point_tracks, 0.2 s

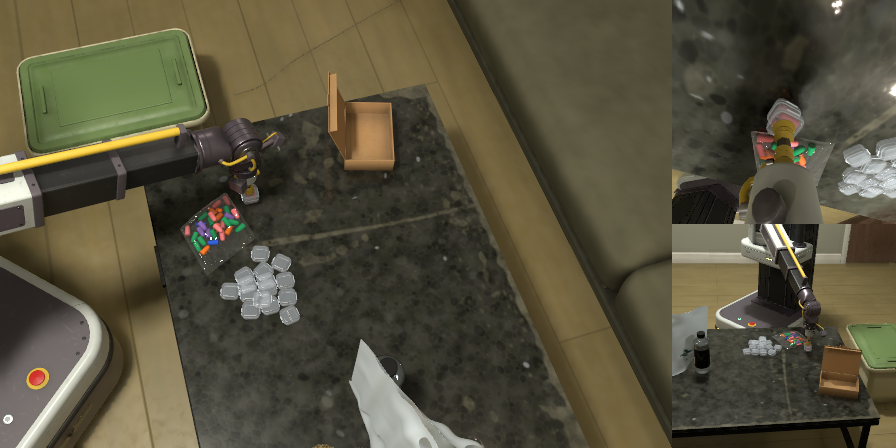R -188 -72 1527, -3 46 89, 86 46 -21, 0. Camera 1359, 4 -46 -89
0: (243.4, 159.8, 1.421)
1: (244.2, 187.8, 1.529)
2: (251.9, 192.0, 1.525)

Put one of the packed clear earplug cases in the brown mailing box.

0: (242.9, 156.6, 1.410)
1: (243.8, 185.0, 1.519)
2: (251.6, 189.2, 1.515)
